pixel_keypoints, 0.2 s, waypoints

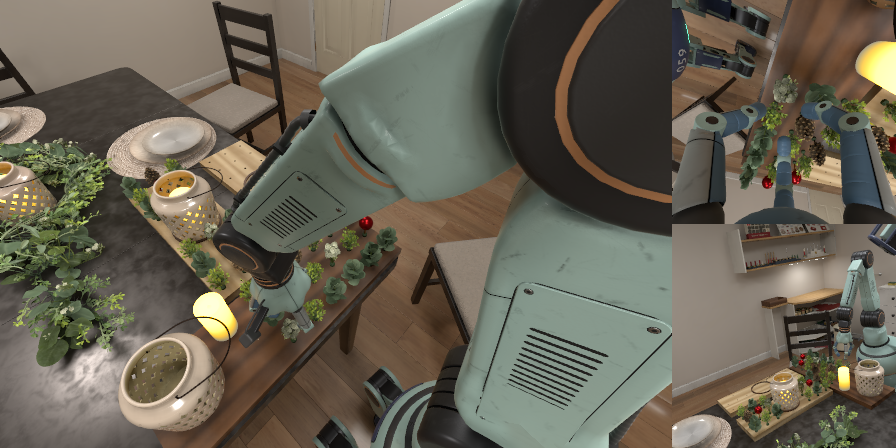R -83 157 564, 5 59 81, -63 -61 48, 46, tips 0 -32 147, 27 15 146, -27 16 146. Base. Head -42 50. Camera 676, 0 -65 -76

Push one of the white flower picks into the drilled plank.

R439599504461664498443617507t500500500i500500500m500501500 B500500500
